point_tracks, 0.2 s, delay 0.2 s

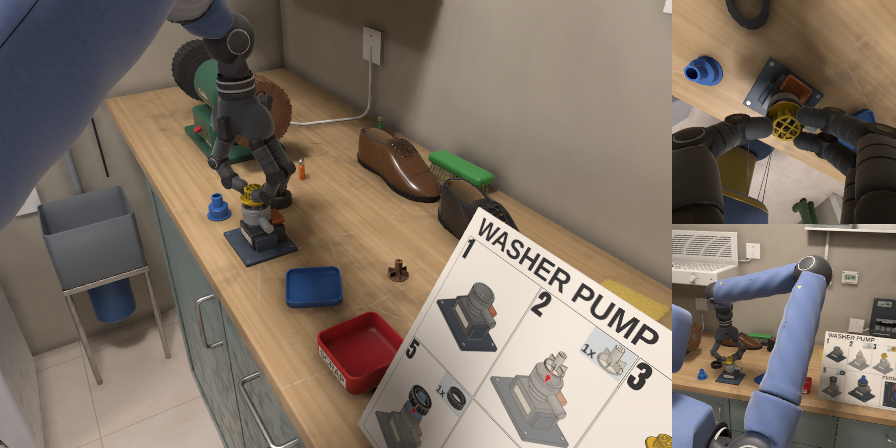R -145 -53 944, 6 86 51, 86 22 -46, 22, tips 0 -23 158, 15 22 160, -15 21 160. Base. Camera 559, -2 -85 -53
0: (241.9, 127.9, 0.882)
1: (242.4, 190.7, 0.953)
2: (261.4, 195.2, 0.934)
3: (0.000, -0.023, 0.158)
4: (0.015, 0.022, 0.160)
5: (-0.015, 0.021, 0.160)
base: (0.000, 0.000, 0.000)

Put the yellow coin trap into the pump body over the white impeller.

0: (237.9, 133.9, 0.875)
1: (246.8, 193.5, 0.953)
2: (259.1, 196.6, 0.940)
3: (0.000, -0.019, 0.156)
4: (0.015, 0.018, 0.158)
5: (-0.015, 0.018, 0.158)
